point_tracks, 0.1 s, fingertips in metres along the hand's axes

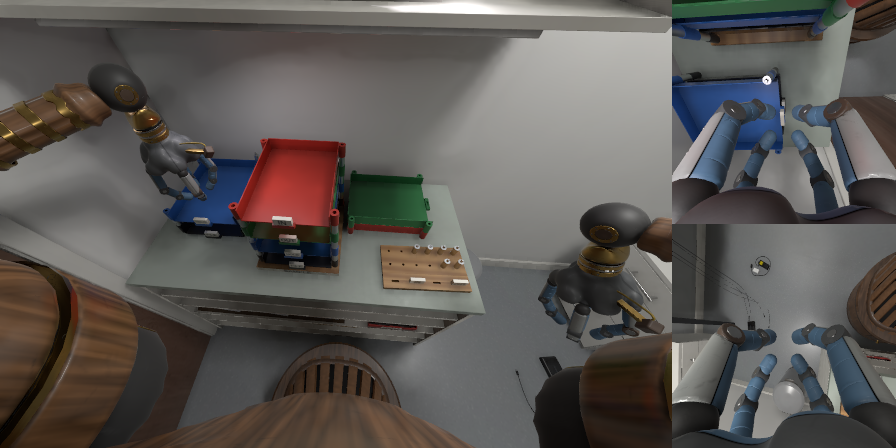R 580 242 536, 27 85 45, -60 -22 77, 38, tips 0 -29 179, 29 0 179, 0 29 179, -29 0 179. L -408 -101 662, 2 56 83, 61 65 -45, 40, tips 0 30 179, 30 0 179, 1 -30 178, -30 0 179. Base. Head 5 54. Camera 768, 0 -59 -81
0: (589.7, 287.9, 0.482)
1: (595.5, 331.2, 0.514)
2: (560.7, 317.4, 0.558)
3 thumb: (0.000, -0.029, 0.179)
4 index: (0.029, 0.000, 0.179)
5 middle: (0.000, 0.029, 0.179)
6 ring: (-0.029, 0.000, 0.179)
10: (171.7, 156.1, 0.563)
11: (200.6, 194.7, 0.649)
12: (193.8, 183.0, 0.676)
13 thumb: (0.000, 0.030, 0.179)
14 index: (0.030, 0.000, 0.179)
15 middle: (0.001, -0.030, 0.178)
16 ring: (-0.030, 0.000, 0.179)
base: (0.000, 0.000, 0.000)
head: (0.092, 0.937)

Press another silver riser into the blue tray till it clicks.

0: (589.9, 287.9, 0.482)
1: (595.5, 331.2, 0.514)
2: (560.8, 317.3, 0.559)
3 thumb: (0.000, -0.030, 0.179)
5 middle: (-0.001, 0.030, 0.179)
6 ring: (-0.030, 0.000, 0.179)
10: (177.6, 145.7, 0.530)
11: (207.9, 187.7, 0.616)
12: (200.5, 175.7, 0.643)
14 index: (0.030, -0.001, 0.178)
16 ring: (-0.030, 0.000, 0.178)
